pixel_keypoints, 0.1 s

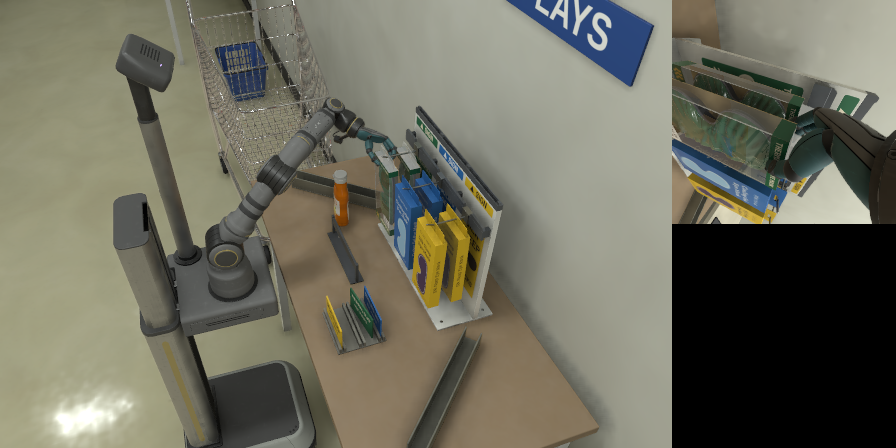R 144 -188 1703, 31 93 -20, 94 -27 20, 26, tips 12 19 104, 19 58 105, 6 58 105. Base. Camera 1344, -3 -73 -68

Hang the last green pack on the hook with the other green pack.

R535352502544408502553404500t500510497i500494499m500495498 B500500500
